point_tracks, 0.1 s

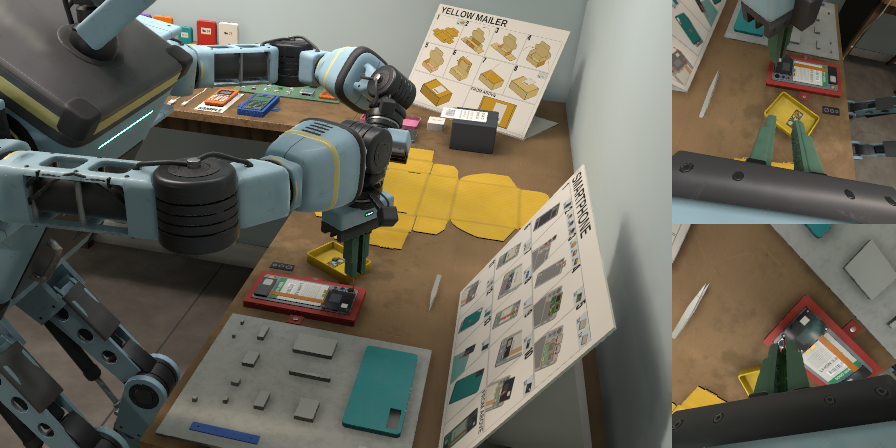R 31 69 1142, -4 88 48, -76 29 -59, 8. L 53 -57 1262, -24 93 -27, -95 -18 25, 20. Base. Camera 676, 4 -88 -48
0: (357.9, 199.1, 1.085)
1: (360.4, 262.8, 1.150)
2: (347.7, 268.4, 1.133)
10: (380.1, 130.8, 1.295)
11: (354.1, 189.1, 1.268)
12: (375.8, 192.8, 1.257)
base: (0.000, 0.000, 0.000)

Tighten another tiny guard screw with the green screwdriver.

0: (357.4, 199.4, 1.086)
1: (359.5, 265.5, 1.145)
2: (347.5, 266.5, 1.140)
10: (380.2, 130.9, 1.295)
11: (354.2, 189.2, 1.268)
12: (376.0, 192.9, 1.258)
